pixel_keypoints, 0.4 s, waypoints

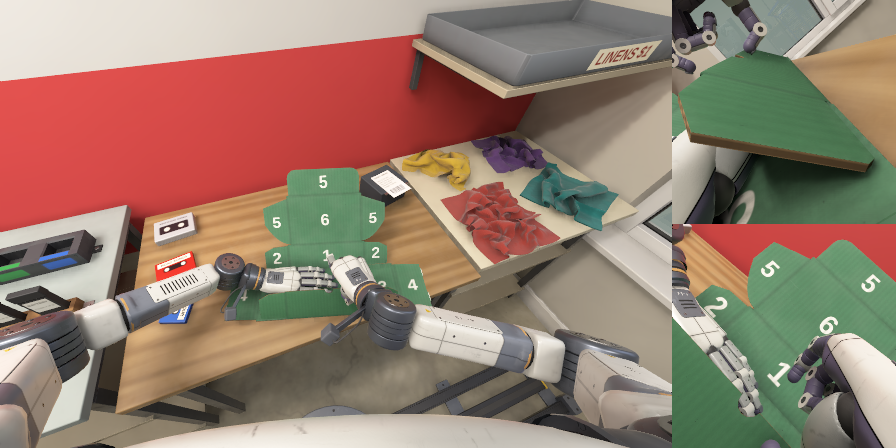R 5 140 634, -16 34 92, -40 -88 26, 37, tips 15 11 113, 15 83 114, 6 44 74, -10 40 66, -21 39 59. L -89 213 729, 45 58 68, -89 29 35, 30, tips 57 -104 74, 26 -144 97, 4 -153 101, -18 -145 96, -40 -123 85. Base. Camera 1379, 0 -65 -76

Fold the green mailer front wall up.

R511564531505591527497563524t499502499i499500500m500500500r500500500l500500499 L444586507462614504472611512t497499501i501504505m501503505r500501502l500500500 B500500500
